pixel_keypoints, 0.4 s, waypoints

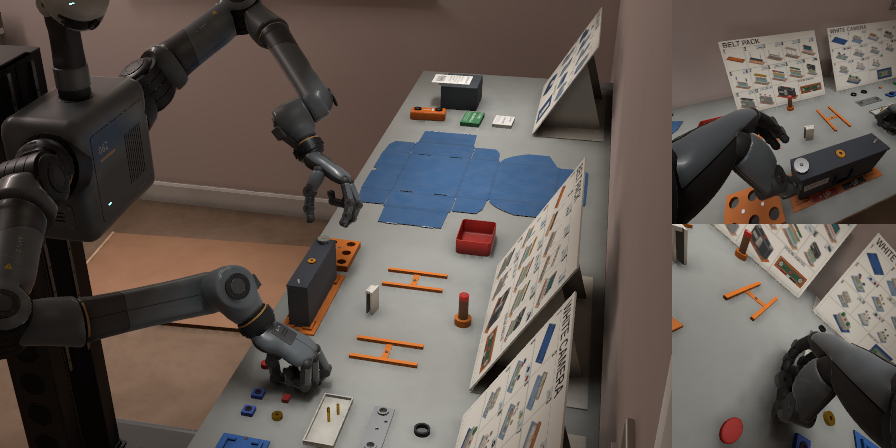R -63 278 1502, 3 88 47, 96 10 -26, 10, tips 17 27 107, 25 63 108, 6 44 73, -13 40 65. L -16 -13 1750, -11 99 -2, -96 -10 25, 54, tips 17 -12 124, 27 -81 124, 6 -82 125, -13 -40 67. Base. Camera 1789, -3 -88 -47

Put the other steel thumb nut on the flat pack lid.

R458640494456725493468728495t501504499i500496499m500500496r500500496 L498401500473486500511492500t501500500i500500500m500500500r500500500 B500500500
